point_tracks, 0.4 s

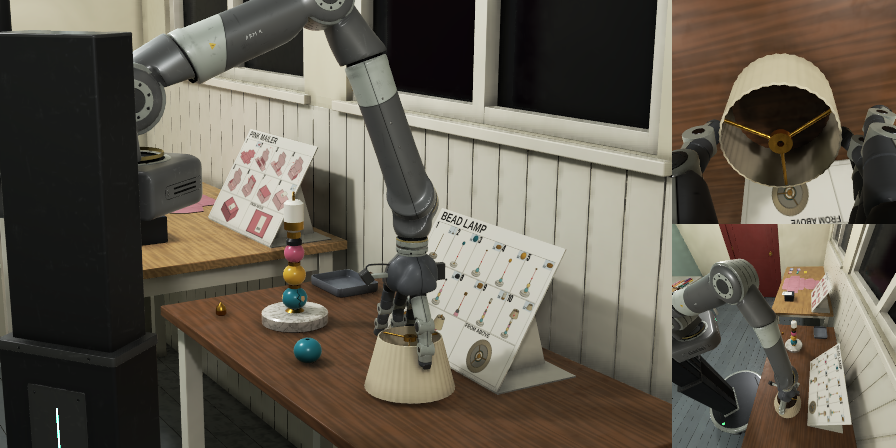R 141 224 1937, 0 98 22, -27 -21 94, 127, tips 0 -80 176, 30 101 175, 0 70 178, -30 96 176. Base. Camera 749, 0 -97 -23
0: (410.5, 280.3, 1.910)
1: (423.0, 354.3, 1.868)
2: (396.9, 329.5, 2.006)
3: (0.000, -0.080, 0.176)
4: (0.030, 0.101, 0.175)
5: (0.000, 0.070, 0.178)
6: (-0.030, 0.096, 0.176)
base: (0.000, 0.000, 0.000)

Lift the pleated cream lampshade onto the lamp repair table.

0: (410.0, 284.1, 1.911)
1: (421.0, 356.9, 1.877)
2: (397.7, 333.8, 2.000)
3: (0.000, -0.071, 0.178)
4: (0.030, 0.105, 0.173)
5: (0.000, 0.058, 0.179)
6: (-0.030, 0.095, 0.176)
